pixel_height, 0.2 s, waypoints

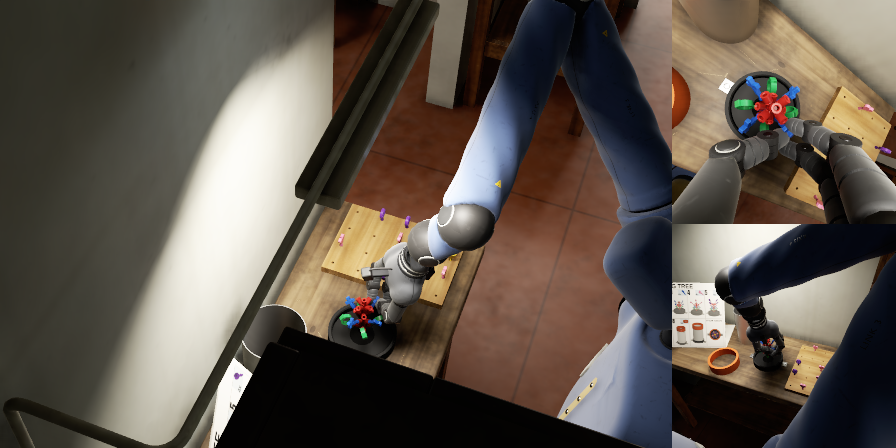R 110 1578 1098, -25 95 21, -11 -24 96, 0, tips 0 -4 174, 15 11 178, -15 4 175. Camera 1655, 1 78 63, 100 -2 0

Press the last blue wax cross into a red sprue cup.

R380302074500499500500t500522487i500476489m500486493
